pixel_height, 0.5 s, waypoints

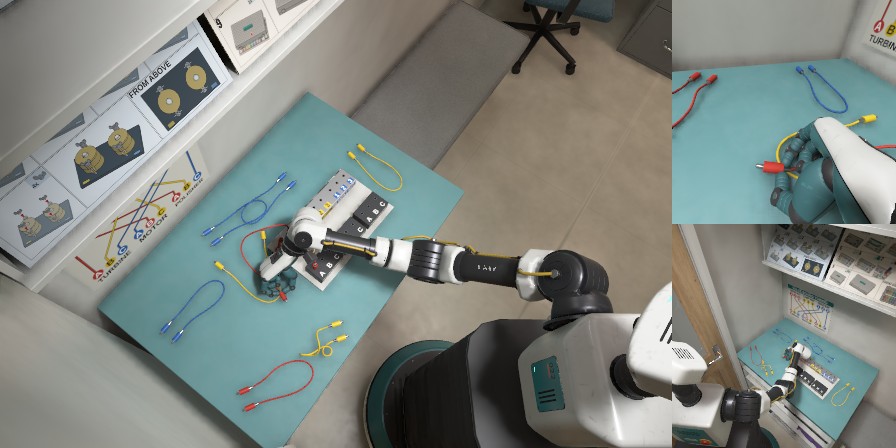R -85 1274 357, 14 85 -50, -96 -1 -29, 0, tips 17 34 107, 19 55 108, 6 44 69, -10 40 62, -21 40 56. Base. Camera 1272, 5 91 41, 100 -5 0

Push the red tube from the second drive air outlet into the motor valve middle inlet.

R280294000499500499499t500501500i500502499m500500499r500500499l500500499 B500500500
